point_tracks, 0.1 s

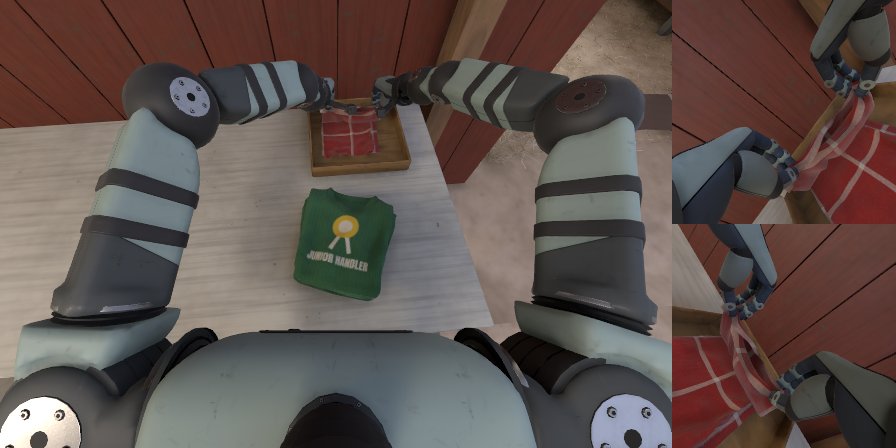R 114 -321 703, -11 24 96, -37 -91 19, 0, tips 14 36 103, 17 48 105, 3 46 105, -11 42 102. L -17 -320 699, 9 21 97, -8 98 -20, 0, tips 13 -36 102, 17 -48 105, 4 -48 104, -10 -44 102. Base. Head 0 64. Camera 1399, 0 -44 -90
0: (390.2, 70.8, 0.587)
1: (377.8, 109.4, 0.701)
2: (375.0, 103.4, 0.705)
3: (0.014, 0.036, 0.103)
4: (0.017, 0.048, 0.105)
5: (0.003, 0.046, 0.105)
6: (-0.011, 0.042, 0.102)
10: (322.8, 72.0, 0.582)
11: (328.5, 109.5, 0.697)
12: (329.1, 103.1, 0.701)
13: (0.013, -0.036, 0.102)
14: (0.017, -0.048, 0.105)
15: (0.004, -0.048, 0.104)
16: (-0.010, -0.044, 0.102)
base: (0.000, 0.000, 0.000)
head: (0.001, 1.115)

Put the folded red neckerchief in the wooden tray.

0: (389.5, 76.7, 0.592)
1: (377.4, 115.0, 0.705)
2: (374.4, 109.0, 0.710)
3: (0.014, 0.047, 0.098)
4: (0.017, 0.038, 0.101)
5: (0.004, 0.043, 0.103)
10: (322.8, 77.2, 0.588)
11: (328.4, 114.8, 0.702)
12: (329.0, 108.5, 0.707)
13: (0.014, -0.046, 0.098)
14: (0.017, -0.041, 0.102)
15: (0.004, -0.046, 0.103)
head: (0.001, 1.114)
